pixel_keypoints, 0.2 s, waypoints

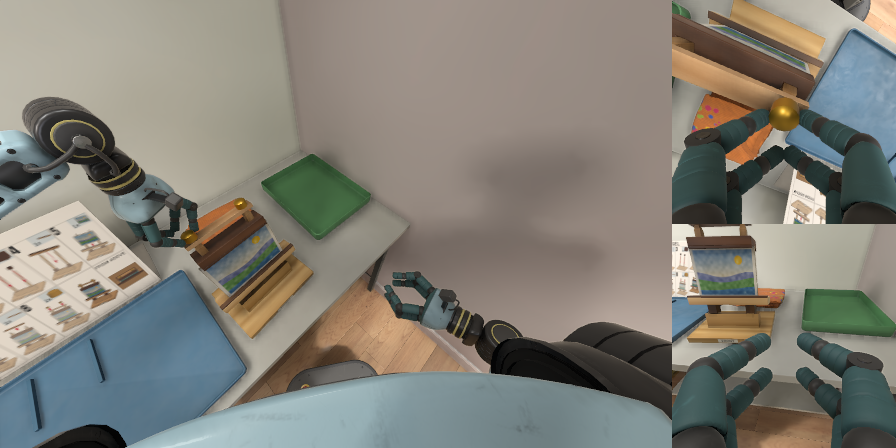R 141 153 546, -78 -35 52, 61 -64 47, 22, tips 19 -19 131, 19 19 131, -19 19 131, -19 -19 131. L -320 17 457, 6 60 79, -31 77 -56, 22, tips 18 19 131, 19 -19 131, -19 -7 127, -19 7 127. Base. Camera 697, 0 -59 -81

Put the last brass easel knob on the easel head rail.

R607633501553600504559583498t500500500i500500501m500501499r500501500 L298447500335528486348499503t500505500i500496500m500495500r500505500 B500500501
